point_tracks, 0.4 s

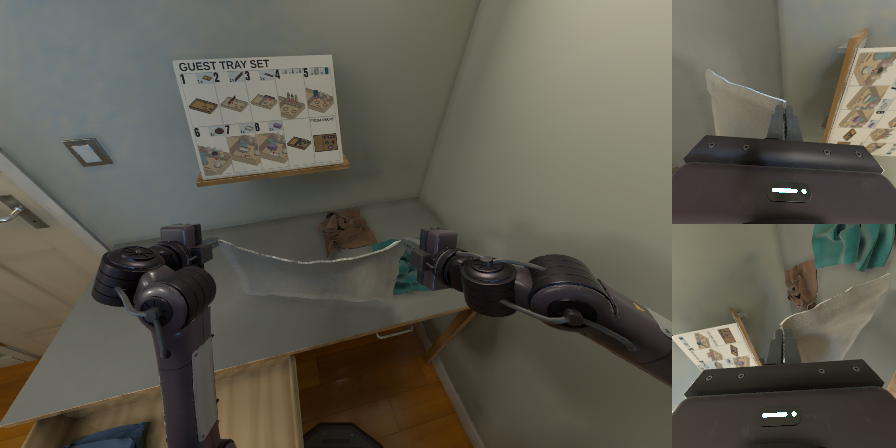R 167 45 521, -27 -22 94, 0 97 23, 2. L -290 43 523, 0 -14 99, 0 -99 -14, 3. Base. Head 0 43. Camera 1514, 0 -73 -69
0: (444.1, 261.9, 0.408)
1: (407.0, 237.7, 0.518)
2: (406.3, 246.9, 0.523)
10: (174.1, 256.6, 0.404)
11: (210.4, 236.8, 0.521)
12: (211.1, 246.2, 0.525)
base: (0.000, 0.000, 0.000)
head: (0.001, 0.750)

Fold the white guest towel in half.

0: (443.4, 264.9, 0.400)
1: (406.1, 239.7, 0.510)
2: (405.4, 248.0, 0.514)
10: (168.4, 259.9, 0.397)
11: (206.7, 239.2, 0.514)
12: (207.4, 247.6, 0.517)
base: (-0.089, 0.012, 0.137)
